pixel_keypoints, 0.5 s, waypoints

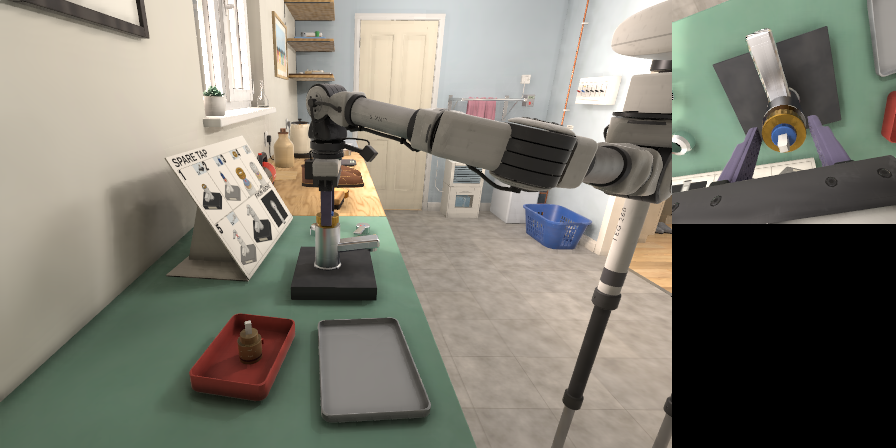R -17 -20 753, -1 94 34, -7 34 -94, 57. Camera 383, 1 -94 -34

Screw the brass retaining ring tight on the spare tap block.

R490400501483477501496495499
